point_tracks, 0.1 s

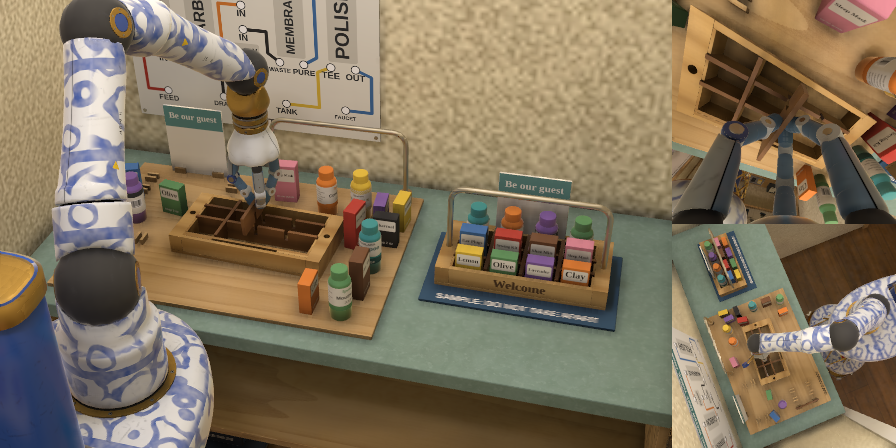R -137 -43 1772, 4 81 59, 95 16 -28, 1, tips 0 -10 147, 5 5 145, -6 5 145. Base. Camera 1091, -3 -81 -58
0: (251.2, 140.0, 1.701)
1: (251.6, 197.4, 1.775)
2: (262.6, 199.2, 1.769)
3: (0.000, -0.010, 0.147)
4: (0.005, 0.005, 0.145)
5: (-0.006, 0.005, 0.145)
base: (0.000, 0.000, 0.000)

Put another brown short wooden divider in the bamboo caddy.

0: (252.1, 140.6, 1.704)
1: (246.4, 197.4, 1.779)
2: (268.3, 201.1, 1.768)
3: (0.000, 0.013, 0.132)
4: (-0.019, -0.011, 0.124)
5: (0.018, -0.011, 0.125)
